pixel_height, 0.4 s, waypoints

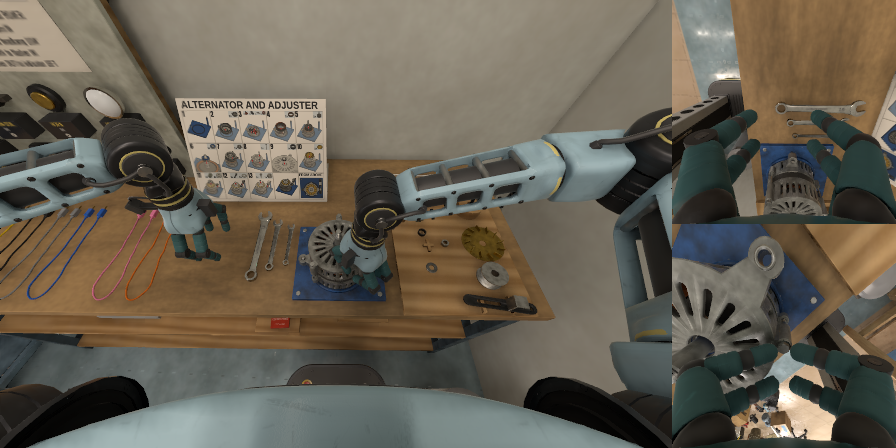R 46 471 205, -6 100 -6, 68 0 -73, 10, tips 19 -13 109, 19 13 109, -19 13 109, -19 -13 109. L -258 415 253, 0 100 1, 1 -1 100, 55, tips 19 35 132, 19 -36 131, -19 -35 131, -19 35 131. Base. Head 0 54. Camera 579, 0 81 58, 100 0 0

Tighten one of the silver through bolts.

R363275110500412500501t500500500i500500500m500500501r500499501 L211239164500500500499t500501500i500500500m500500500r500500500 B500500500 E500500
